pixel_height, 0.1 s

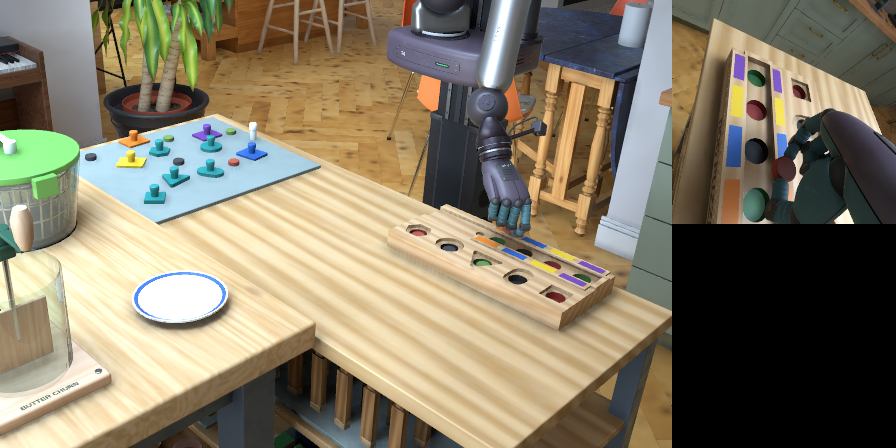R 349 686 1323, -1 100 0, 31 1 -95, 11, tips 17 28 106, 18 64 108, 7 44 64, -10 42 57, -21 41 53. Base. Camera 751, 2 46 89, 100 -4 0

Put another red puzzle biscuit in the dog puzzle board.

R538246060499476499496t500501499i500496498m500500500r500500500l501500500 B500500500
